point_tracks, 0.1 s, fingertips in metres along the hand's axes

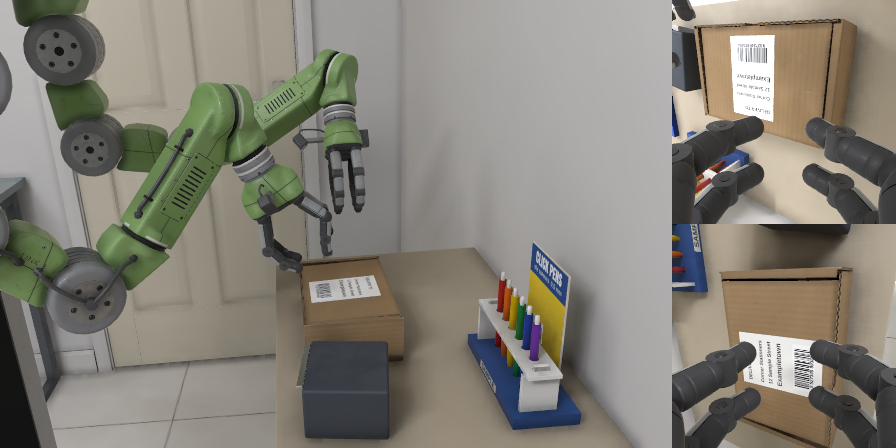R -41 43 932, 48 80 35, -87 48 9, 36, tips 18 -26 147, 18 26 147, -18 25 147, -18 -25 147. L 23 -39 1082, 10 98 -18, -6 18 98, 27, tips 18 22 147, 18 -22 147, -18 -22 146, -18 22 147. Base. Camera 535, -4 -93 -35
0: (268.8, 187.5, 0.890)
1: (324.3, 242.3, 0.930)
2: (293.4, 259.3, 0.935)
3 thumb: (0.018, -0.026, 0.147)
4 index: (0.018, 0.026, 0.147)
5 middle: (-0.018, 0.025, 0.147)
6 ring: (-0.018, -0.025, 0.147)
10: (341.1, 138.6, 1.103)
11: (346.7, 204.5, 1.105)
12: (348.8, 198.9, 1.059)
13 thumb: (0.018, 0.022, 0.147)
14 index: (0.018, -0.022, 0.147)
15 middle: (-0.018, -0.022, 0.146)
16 ring: (-0.018, 0.022, 0.147)
base: (0.000, 0.000, 0.000)

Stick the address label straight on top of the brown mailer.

0: (269.5, 182.1, 0.874)
1: (326.5, 238.6, 0.913)
2: (289.0, 257.5, 0.919)
3 thumb: (0.018, -0.031, 0.147)
4 index: (0.018, 0.031, 0.147)
5 middle: (-0.018, 0.031, 0.147)
6 ring: (-0.018, -0.031, 0.147)
10: (337.8, 129.5, 1.105)
11: (343.1, 195.9, 1.112)
12: (345.4, 188.7, 1.056)
13 thumb: (0.018, 0.027, 0.147)
14 index: (0.018, -0.027, 0.147)
15 middle: (-0.018, -0.027, 0.146)
16 ring: (-0.018, 0.027, 0.147)
